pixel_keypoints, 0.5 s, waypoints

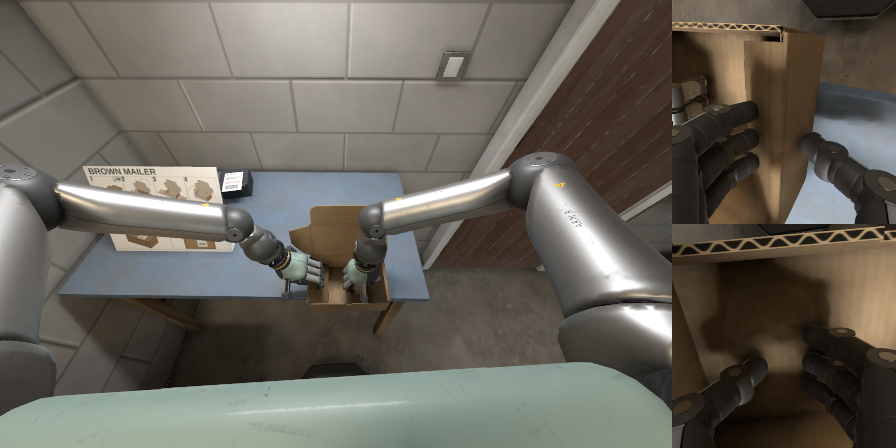R 75 193 721, -3 59 81, -100 -1 -3, 26, tips 0 -22 144, 23 23 147, 0 22 147, -23 21 147. L -78 175 693, 42 54 73, -91 24 35, 31, tips 0 22 144, 23 -28 146, 0 -27 146, -23 -26 146. Base. Head -3 52. Camera 707, 0 -62 -79

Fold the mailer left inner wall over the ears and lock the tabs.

R528569518531591517514591517t500489503i500511504m500500500r500500500 L464559508468586509481584526t500499500i500503500m500502500r500501500 B500500500 E499499
